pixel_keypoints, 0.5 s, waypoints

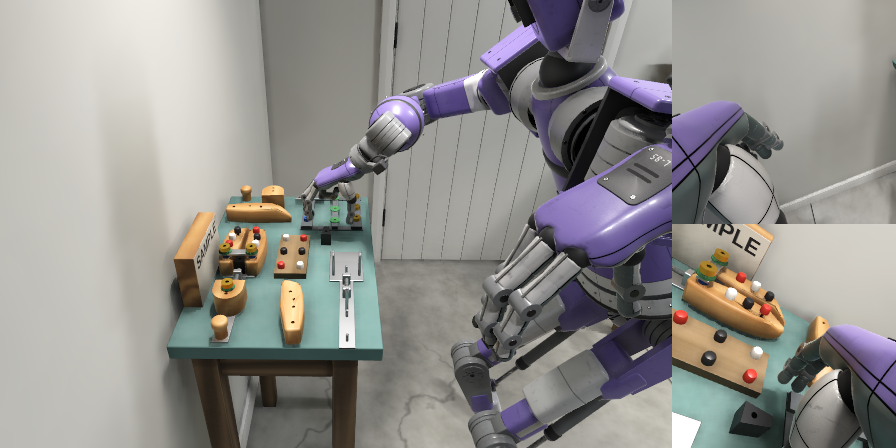R -13 -18 1012, -5 86 51, -98 -15 15, 71, tips 15 4 124, 24 90 125, 6 91 125, -10 41 66. L 171 67 353, 0 85 52, 99 -9 14, 96, tips 15 12 123, 21 -106 124, 4 -106 125, -13 -107 122. Base. Camera 573, 0 -85 -52

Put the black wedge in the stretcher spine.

R493414501502499483482482513t500511500i500487500m500486500r500500499 L768415500 B500500500
